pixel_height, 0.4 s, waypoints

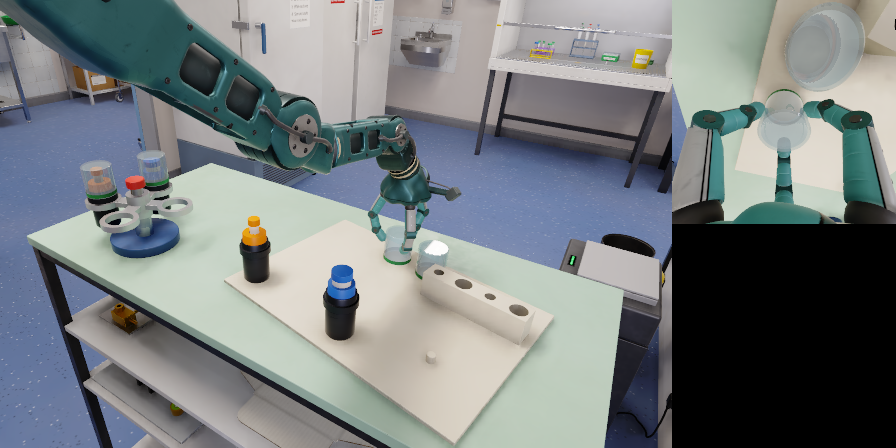R 146 473 806, 0 100 0, -79 0 -61, 52, tips 0 -34 152, 30 17 152, -30 17 152. Base. Camera 528, 2 48 88, 100 -3 0

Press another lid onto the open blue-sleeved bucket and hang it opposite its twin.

R399235060500499500485t500525490i469482484m531482484 B500500500
